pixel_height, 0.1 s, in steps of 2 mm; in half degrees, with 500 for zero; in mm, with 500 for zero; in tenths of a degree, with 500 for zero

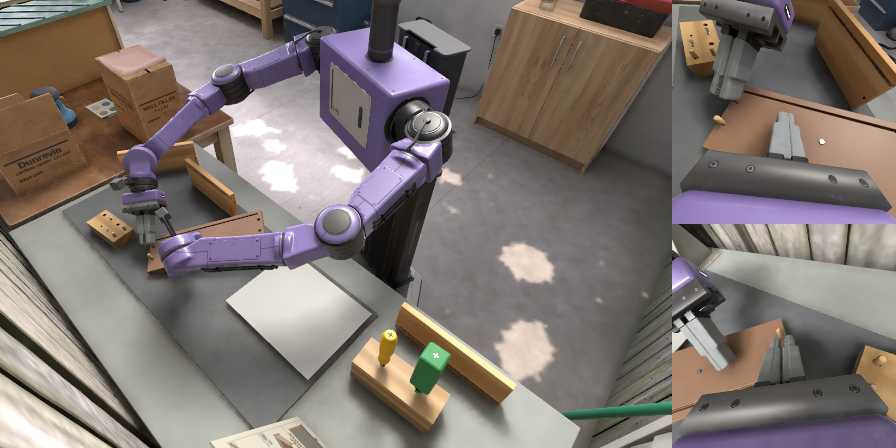R -457 803 663, 14 59 -80, -98 18 -4, 6. L -363 800 659, -31 63 71, 91 0 41, 0. Base. Camera 1624, 3 74 67, 100 -4 0

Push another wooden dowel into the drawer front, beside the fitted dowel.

R147240408501500499494 L183242408499500500500 B500500500
